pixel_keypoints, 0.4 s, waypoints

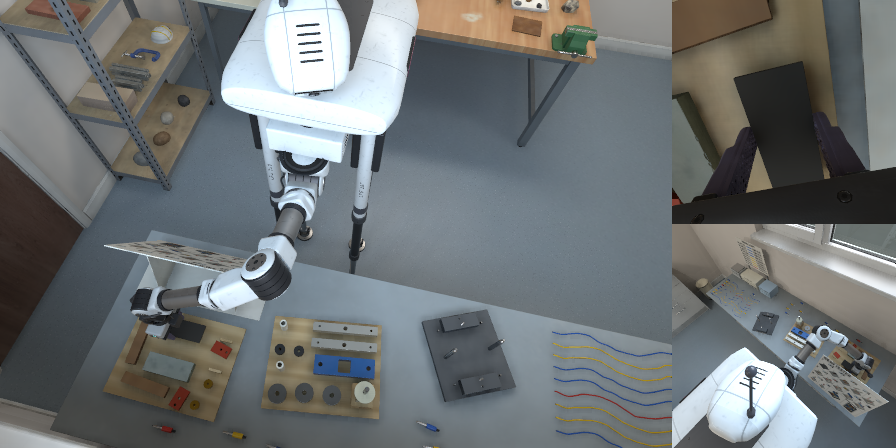R -487 312 1228, -2 49 87, 24 -84 48, 53. Base. Camera 1284, 3 -49 -87

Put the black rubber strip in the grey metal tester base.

R319616410331653419339620418 B500500500
